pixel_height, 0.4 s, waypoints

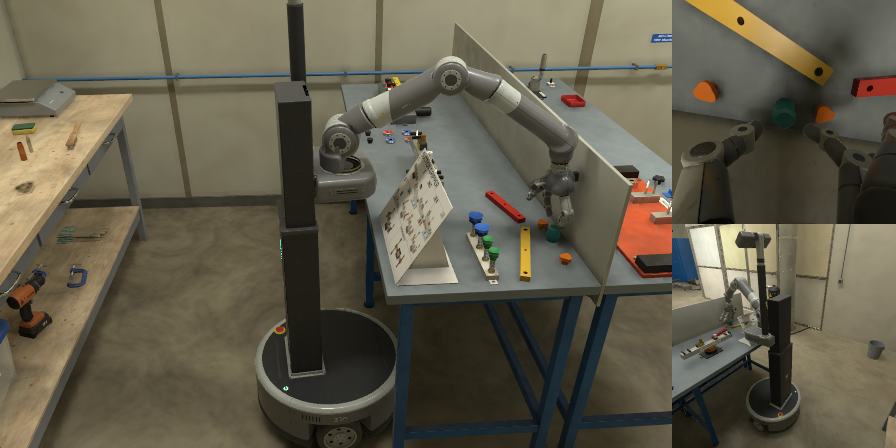R 713 984 1678, 11 99 2, -20 0 98, 53, tips 0 -39 176, 30 124 157, 0 37 178, -30 123 159. Base. Camera 1078, -1 51 86, 100 1 0

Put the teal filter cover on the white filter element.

R554223062500499499501t500500500i500500501m500500500r500503498 B500500500
